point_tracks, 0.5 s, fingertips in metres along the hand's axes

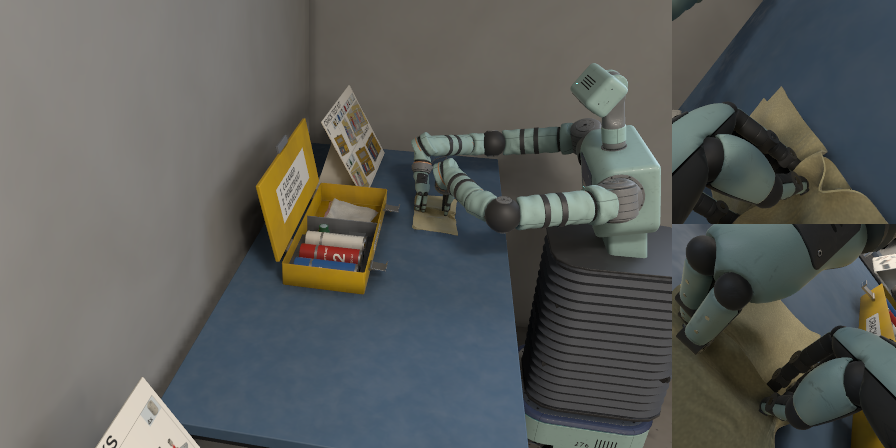R 277 -51 2003, -2 87 49, -18 48 -86, 0, tips 13 31 105, 18 44 105, 2 42 104. L 355 -42 1992, -2 87 49, -19 48 -86, 0, tips 12 -29 105, 18 -42 105, 4 -42 105. Base. Camera 946, 2 -87 -49
0: (424.0, 173.6, 1.945)
1: (420.7, 205.9, 2.012)
2: (420.4, 208.7, 1.995)
3 thumb: (0.013, 0.031, 0.105)
4 index: (0.018, 0.044, 0.105)
5 middle: (0.002, 0.042, 0.104)
10: (449.3, 176.1, 1.933)
11: (445.1, 211.4, 1.983)
12: (445.3, 208.6, 2.000)
13 thumb: (0.012, -0.029, 0.105)
14 index: (0.018, -0.042, 0.105)
15 middle: (0.004, -0.042, 0.105)
base: (0.000, 0.000, 0.000)

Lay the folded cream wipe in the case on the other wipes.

0: (424.6, 165.0, 1.931)
1: (421.3, 197.9, 1.998)
2: (420.9, 200.6, 1.981)
3 thumb: (0.017, 0.063, 0.087)
4 index: (0.016, 0.025, 0.094)
5 middle: (0.005, 0.033, 0.099)
10: (450.2, 167.3, 1.918)
11: (446.0, 203.1, 1.969)
12: (446.2, 200.2, 1.986)
13 thumb: (0.017, -0.063, 0.087)
14 index: (0.015, -0.022, 0.094)
15 middle: (0.004, -0.030, 0.098)
